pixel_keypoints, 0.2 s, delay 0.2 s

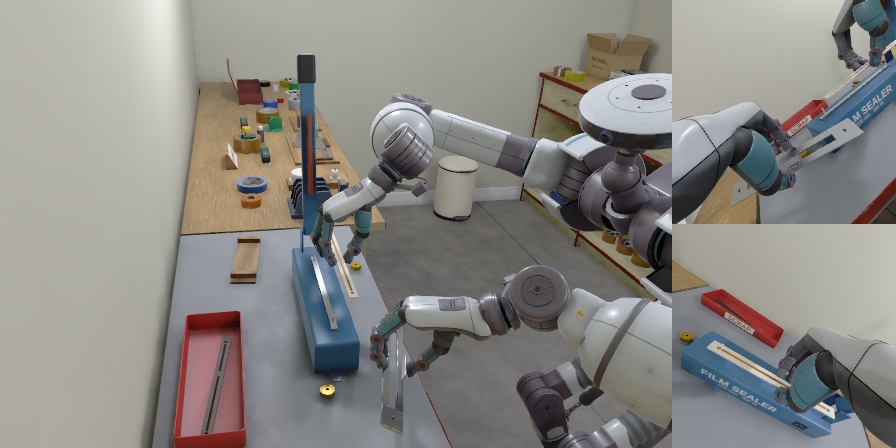R 8 65 1142, -11 90 42, -98 -2 -22, 14, tips 22 42 153, 34 76 154, 10 76 154. L 102 224 908, -45 78 43, 89 44 13, 31, tips 21 -31 153, 35 -82 154, 8 -82 154. Base. Camera 708, 3 -89 -45

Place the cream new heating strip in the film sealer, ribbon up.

R481486489483565488473565491t500510497i499495499m500495498 L598621500570705499551693502t502482496i499508498m499508497 B500500500
